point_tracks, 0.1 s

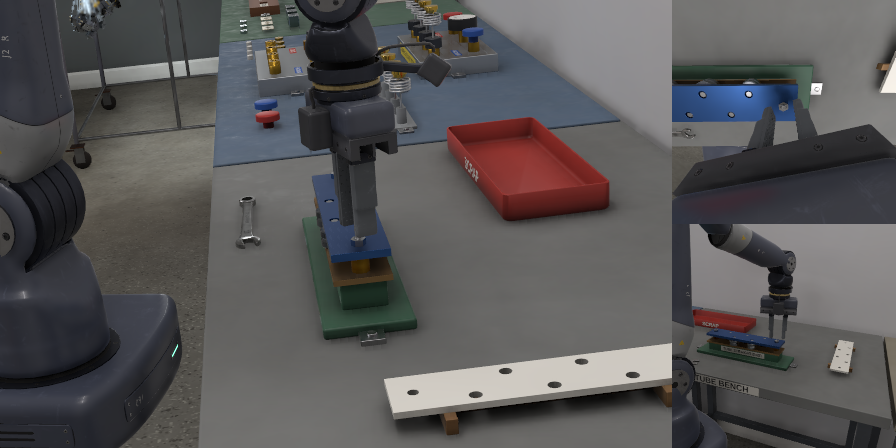R 21 -6 1065, 8 94 33, 37 28 -89, 28. Base. Camera 454, -9 -94 -34
0: (346.4, 94.3, 1.025)
1: (347.1, 209.8, 1.086)
2: (366.3, 223.5, 1.044)
base: (0.000, 0.000, 0.000)

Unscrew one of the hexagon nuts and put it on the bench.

0: (348.0, 106.3, 1.028)
1: (354.3, 219.7, 1.091)
2: (361.6, 236.0, 1.046)
